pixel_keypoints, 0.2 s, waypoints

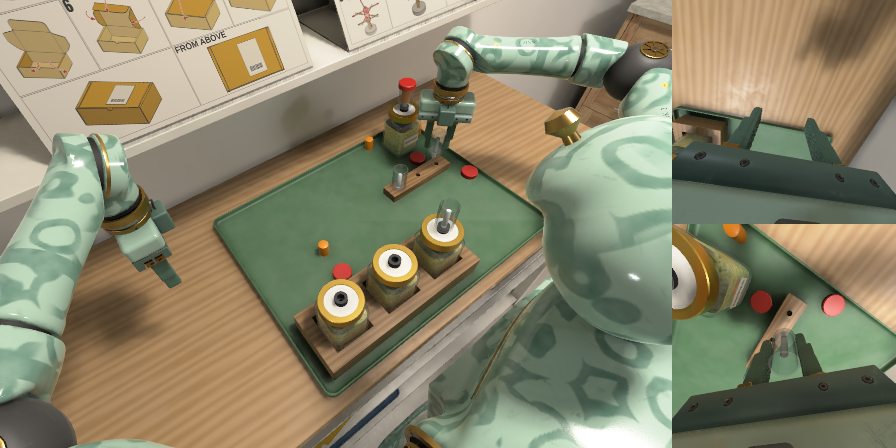R 236 -192 835, 3 61 79, 99 11 -12, 33. L -275 65 573, 3 62 79, -59 -63 51, 60. Base. Camera 662, -4 -61 -79

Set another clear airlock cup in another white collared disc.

R601308377579383391601386391 L293489501321535501338586501 B500500500
